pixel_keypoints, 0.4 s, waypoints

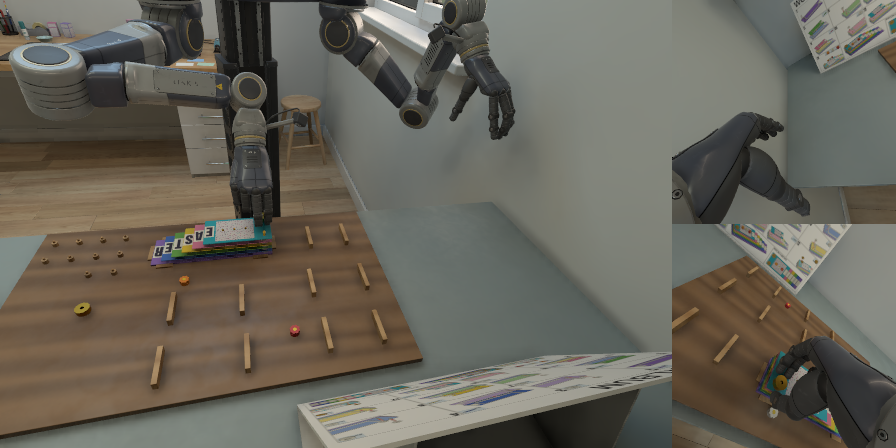R -153 -21 719, -9 78 61, 21 62 -76, 25, tips 15 27 124, 24 67 125, 6 68 126, -10 40 64, -21 39 58. L 310 -223 774, -5 80 59, -56 -52 65, 96, tips 15 12 123, 21 -106 124, 4 -106 125, -13 -107 122, -28 -104 102. Base. Camera 1311, 8 -78 -62

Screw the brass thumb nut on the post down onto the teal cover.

R421407500417476492434491510t500500500i500500500m500500500r500499501l500500501 L653265499t500500500 B500500500
